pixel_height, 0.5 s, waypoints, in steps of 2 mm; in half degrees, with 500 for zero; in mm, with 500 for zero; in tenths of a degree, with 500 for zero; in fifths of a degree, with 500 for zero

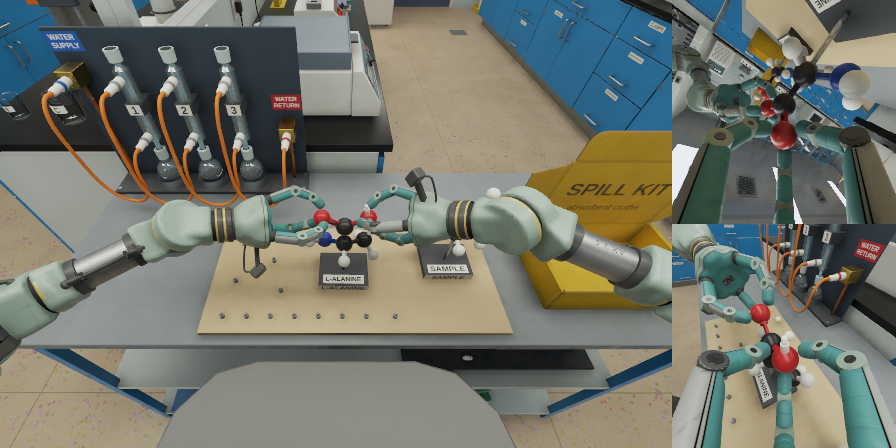R 66 431 396, -78 45 43, 61 38 70, 37, tips 0 -26 146, 23 13 146, -23 14 146. L -34 432 399, 95 18 27, -27 89 36, 31, tips 0 23 144, 19 -12 145, -21 -11 146. Base. Head 0 48. Camera 1392, 0 75 66, 100 0 0

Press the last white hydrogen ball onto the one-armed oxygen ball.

R413219500500500500504t500498501i502501501m498500500 L285219471498497527507t500504502i503499502m498498501 B500500500
